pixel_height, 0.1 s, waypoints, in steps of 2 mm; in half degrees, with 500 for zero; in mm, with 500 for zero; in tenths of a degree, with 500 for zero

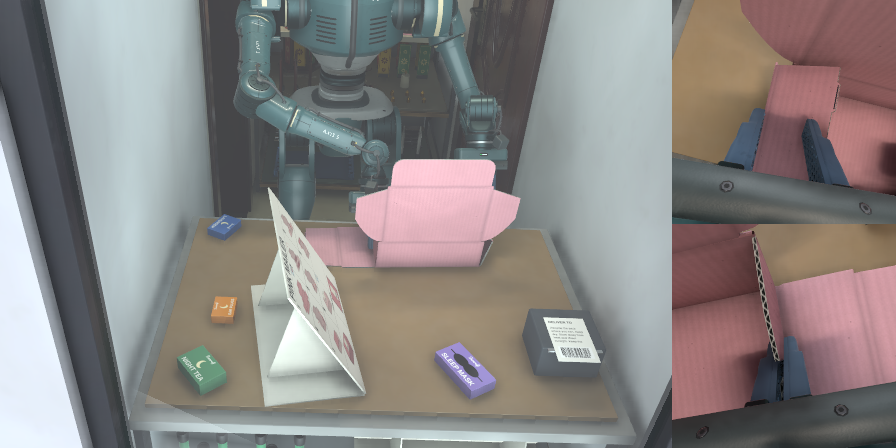R 125 938 1280, 3 87 -49, -100 -1 -9, 3. L 360 830 1305, 3 87 -50, -100 -1 -8, 37. Base. Camera 1769, 2 57 82, 100 -4 0

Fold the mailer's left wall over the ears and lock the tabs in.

R371248407498499499497 L473204466501500500501 B500500500
